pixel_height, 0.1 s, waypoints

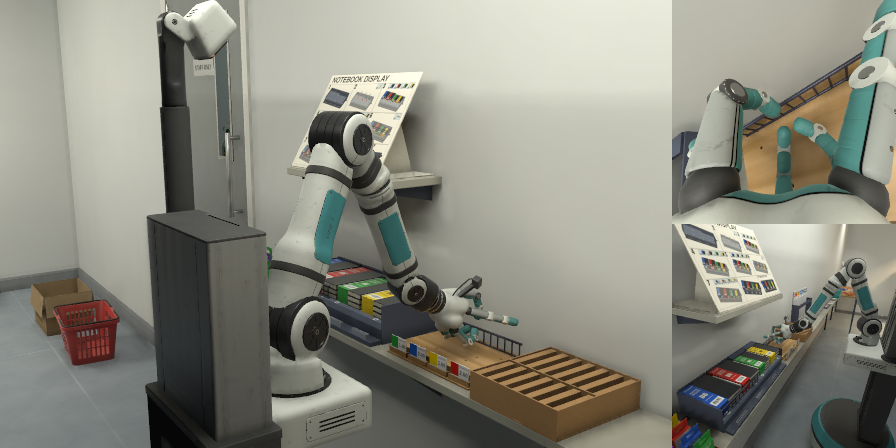R 326 561 1622, 70 53 47, -45 85 -29, 23, tips 0 -20 132, 111 -36 131, 11 16 132, -11 16 132, -113 -36 129. Base. Camera 637, 0 19 98, 100 2 0

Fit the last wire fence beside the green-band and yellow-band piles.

R481326067500500500501t500500500i502499499m501501500r499501500l500500500 B500500500
